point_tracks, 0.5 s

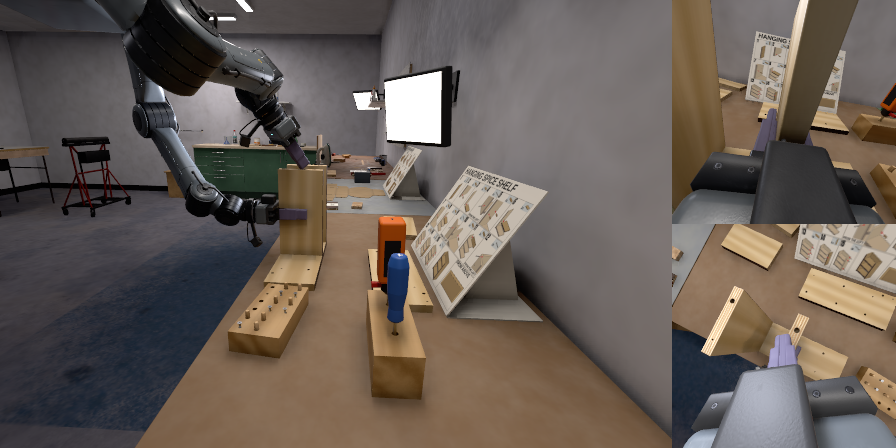R -89 -163 871, 49 70 52, 52 25 -82, 0. L -89 -31 905, 100 4 -5, -6 28 -96, 22. Base. Camera 1227, 2 -96 -28
0: (275.2, 122.8, 0.808)
1: (300.0, 161.2, 0.879)
2: (303.3, 162.0, 0.863)
10: (259.8, 210.4, 0.912)
11: (301.5, 213.8, 0.885)
12: (303.8, 210.1, 0.925)
base: (0.000, 0.000, 0.000)

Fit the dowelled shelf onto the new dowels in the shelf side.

0: (278.1, 128.3, 0.810)
1: (302.0, 166.7, 0.880)
2: (305.3, 167.5, 0.864)
10: (261.0, 212.0, 0.913)
11: (303.3, 214.6, 0.897)
12: (304.4, 212.7, 0.917)
